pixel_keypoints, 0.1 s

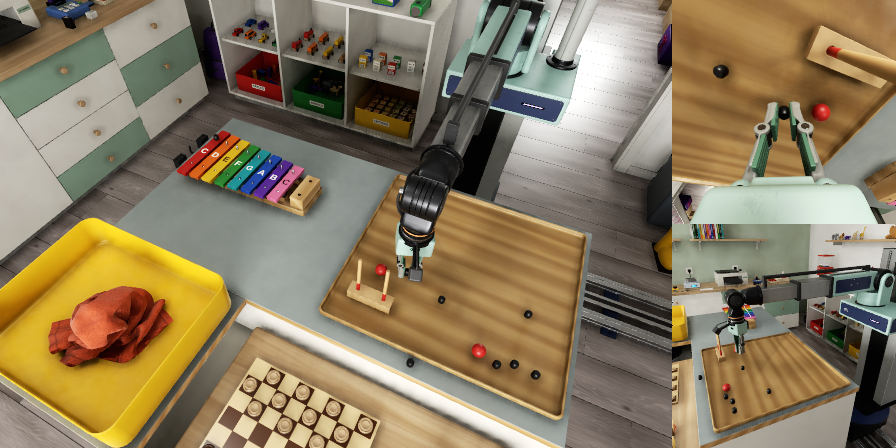R 158 102 917, 0 65 76, -100 -6 5, 13. Camera 812, 0 -65 -76

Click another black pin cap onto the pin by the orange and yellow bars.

R557481504555536504546534504
